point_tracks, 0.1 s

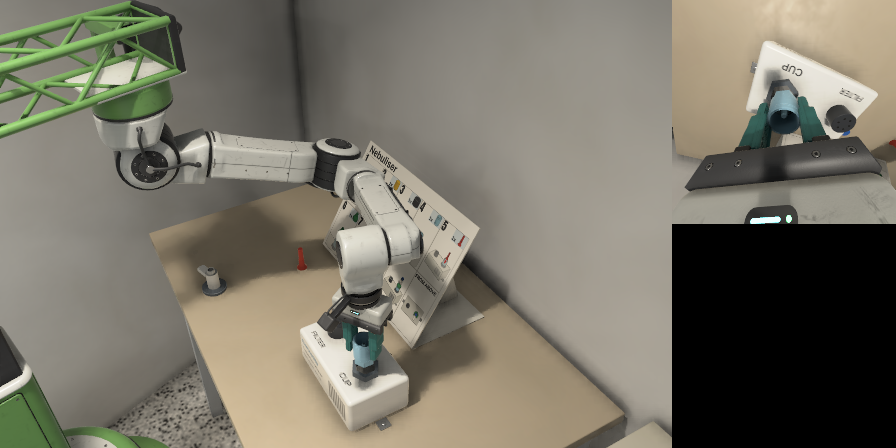R 50 223 1126, 5 80 59, -86 -26 43, 39. Base. Camera 1758, -5 -80 -59
0: (360.9, 297.1, 1.055)
1: (377.1, 350.9, 1.113)
2: (348.6, 339.7, 1.139)
base: (0.000, 0.000, 0.000)

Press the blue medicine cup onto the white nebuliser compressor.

0: (360.6, 300.2, 1.056)
1: (374.5, 353.1, 1.116)
2: (350.9, 343.7, 1.137)
